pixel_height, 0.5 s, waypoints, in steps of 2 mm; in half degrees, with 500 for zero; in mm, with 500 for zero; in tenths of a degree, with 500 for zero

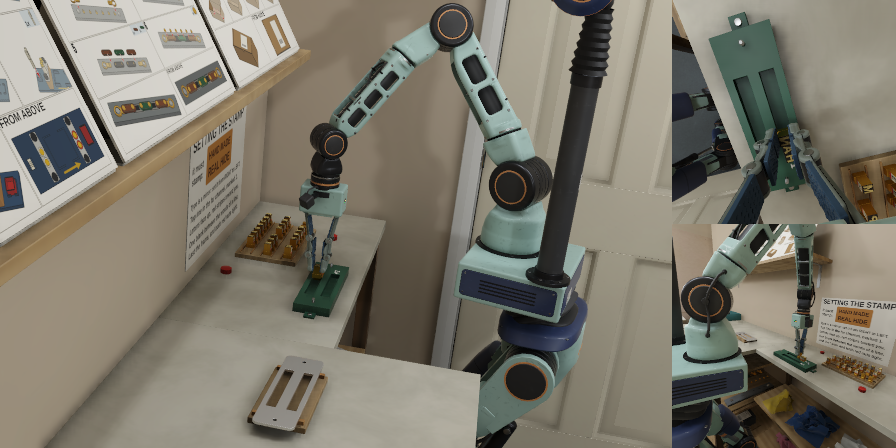R 36 782 1869, 1 100 0, -98 1 20, 15. Base. Camera 1665, 3 35 94, 100 -10 0

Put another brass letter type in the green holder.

R317261440500499500496 B500500500
